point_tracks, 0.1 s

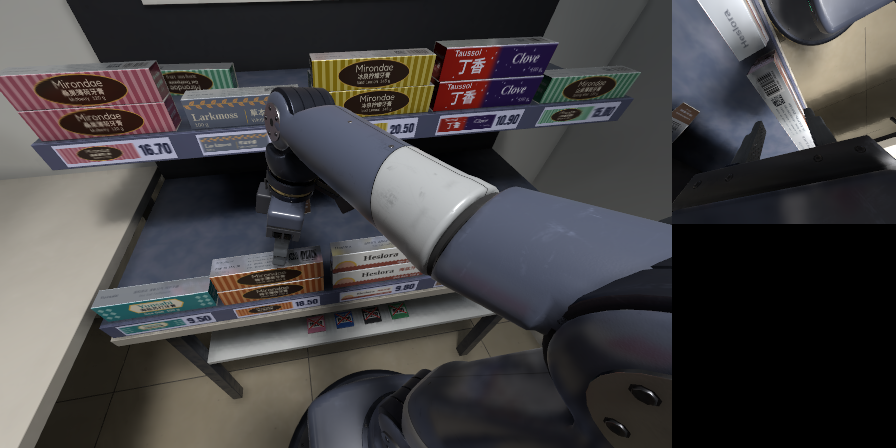R -93 34 471, -24 69 68, 1 70 -71, 57. Base. Head -10 46. Camera 493, 0 -70 -72
0: (289.7, 188.3, 0.390)
1: (283.9, 226.6, 0.499)
2: (278.0, 260.3, 0.444)
base: (0.000, 0.000, 0.000)
head: (-0.170, 0.799)

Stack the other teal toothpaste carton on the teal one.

0: (319.8, 178.6, 0.395)
1: (309.6, 220.8, 0.503)
2: (292.6, 248.5, 0.445)
